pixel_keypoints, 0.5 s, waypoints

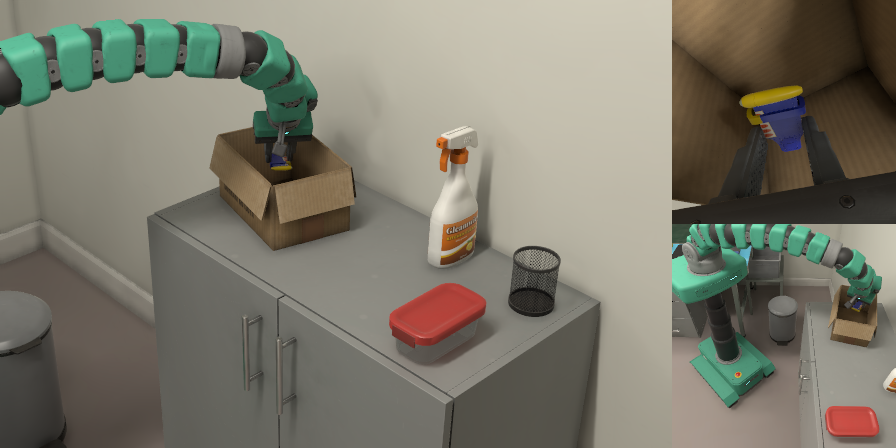R -115 -139 2235, -12 53 84, -98 6 -18, 32. Camera 1108, 2 -87 -50

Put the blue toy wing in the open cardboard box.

R446394517453443516431445517
